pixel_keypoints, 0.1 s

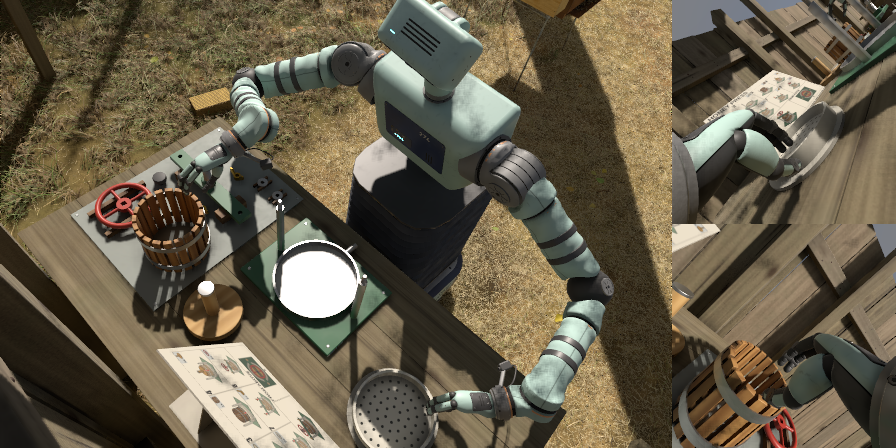R -313 -78 1069, -49 71 50, -64 10 -76, 36, tips 13 15 104, 18 64 105, 4 64 106. L 207 382 987, -64 47 61, 76 29 58, 20, tips 13 -23 105, 18 -55 106, 4 -55 105. Base. Camera 1042, 8 -55 -83

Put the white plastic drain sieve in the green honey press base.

R380383500372446503348447498t500500500i500500500m500500500 L644753508605776509590774506t500500500i500500500m500501500
